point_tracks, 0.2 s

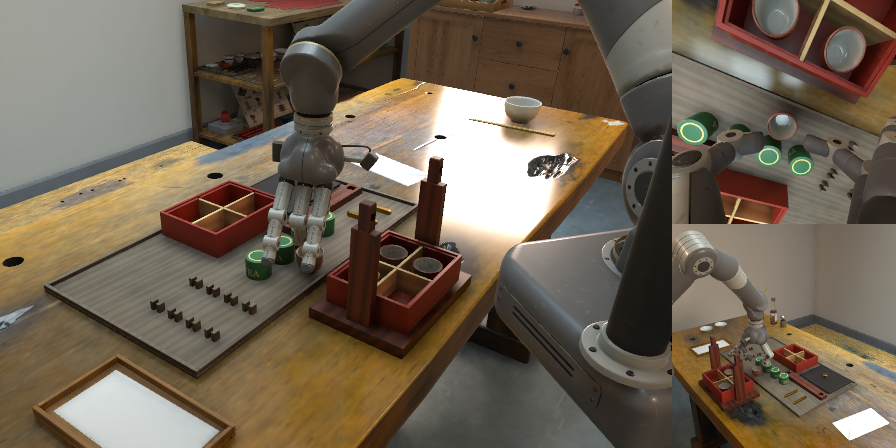R -41 15 1011, -4 90 43, -24 41 -88, 45, tips 0 -35 158, 30 124 158, 0 33 161, -30 124 157. Base. Camera 567, 4 -88 -47
0: (311.5, 164.1, 0.959)
1: (315.4, 224.1, 1.039)
2: (304.5, 240.7, 0.982)
3: (0.000, -0.035, 0.158)
4: (0.030, 0.124, 0.158)
5: (0.000, 0.033, 0.161)
6: (-0.030, 0.124, 0.157)
base: (0.000, 0.000, 0.000)

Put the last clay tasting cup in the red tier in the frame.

0: (311.0, 166.5, 0.961)
1: (314.2, 225.7, 1.043)
2: (303.8, 242.7, 0.986)
4: (0.030, 0.124, 0.157)
